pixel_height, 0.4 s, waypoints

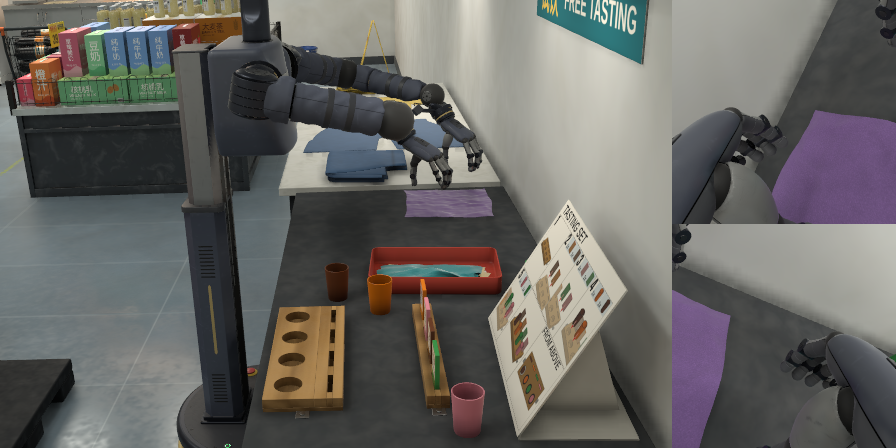R 234 666 2111, 5 100 1, 92 -4 -40, 75, tips 15 2 124, 21 92 126, 4 92 125, -13 92 122, -27 92 108. L 335 666 2270, 0 100 -5, -74 3 67, 76, tips 15 -2 124, 21 -92 126, 4 -92 125, -12 -93 122, -27 -90 109. Base. Camera 785, -1 35 94, 100 4 0

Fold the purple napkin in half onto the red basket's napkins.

R443185091500463503499t500500500i500499500m500499500r500499500l500502500 L447166091503449501499t500500500i500500500m500500500r500499500l499497498 B500500500
